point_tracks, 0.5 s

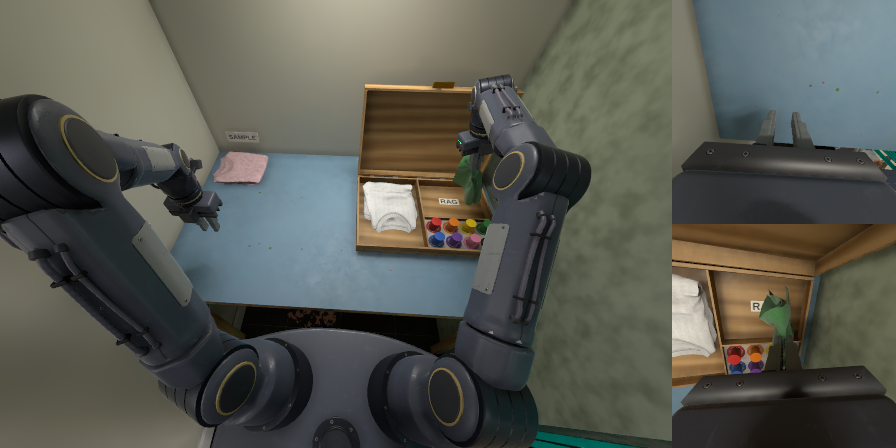R 415 -173 751, 26 56 78, 96 -24 -15, 3. L -343 6 686, 0 57 82, 100 5 -3, 22. Base. Head 5 55. Camera 708, 0 -57 -82
0: (482.0, 130.7, 0.657)
1: (469.9, 166.0, 0.752)
2: (478.0, 163.9, 0.749)
10: (188.3, 196.3, 0.587)
11: (216.8, 225.6, 0.685)
12: (201.8, 224.8, 0.686)
base: (0.000, 0.000, 0.000)
head: (0.088, 0.961)

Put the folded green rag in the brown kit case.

0: (485.4, 144.2, 0.690)
1: (475.7, 176.1, 0.785)
2: (483.1, 174.0, 0.781)
10: (188.4, 196.2, 0.587)
11: (216.9, 225.6, 0.685)
12: (201.7, 224.8, 0.686)
head: (0.086, 0.961)
